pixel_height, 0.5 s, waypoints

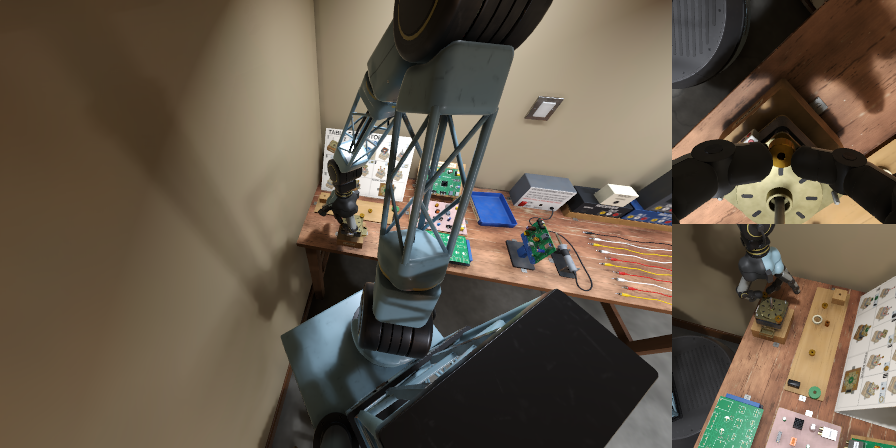R 26 713 539, 0 100 0, -54 0 84, 11, tips 0 -20 158, 30 94 177, 0 15 160, -30 94 177. Base. Camera 835, 0 80 60, 100 0 0

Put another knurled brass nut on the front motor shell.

R342223122500500500507t500498500i500516491m500505500r500516491 B500500500
